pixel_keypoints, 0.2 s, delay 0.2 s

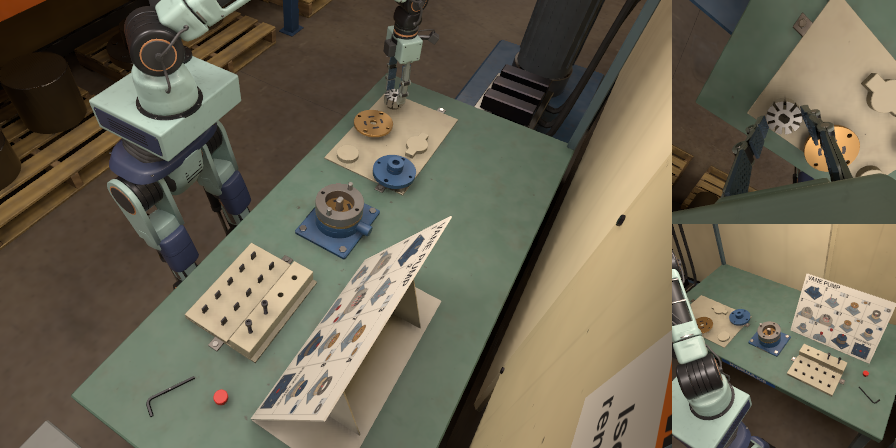R 175 -390 1434, -4 62 79, 37 74 -56, 59. Base. Camera 924, 4 -62 -78

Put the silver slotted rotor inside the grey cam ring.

R564240483553286482563306486 B500500500
